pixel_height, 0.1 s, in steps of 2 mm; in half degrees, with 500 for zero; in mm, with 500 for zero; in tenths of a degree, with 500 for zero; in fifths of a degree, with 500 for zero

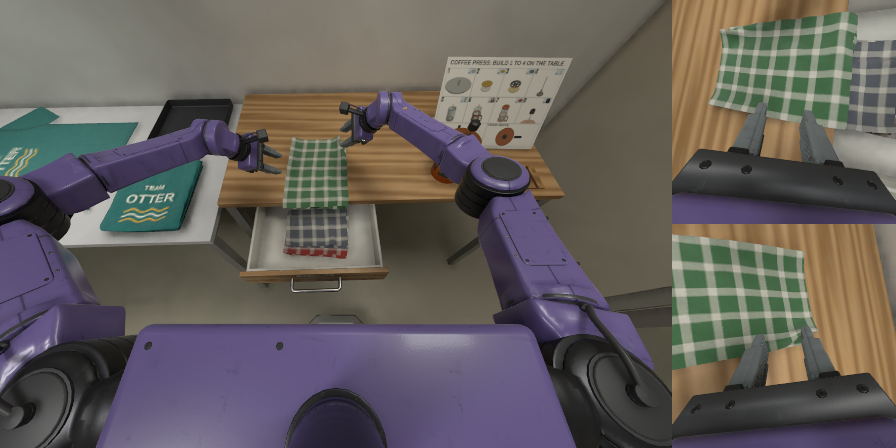R 31 540 625, -50 77 39, -1 -45 89, 42. L -190 539 504, 51 79 35, 0 41 -91, 42. Base. Head 0 62. Camera 1521, 0 88 47, 100 0 0

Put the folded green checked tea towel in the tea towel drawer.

R344138490503500500500 L275164490503500501500 B500500500
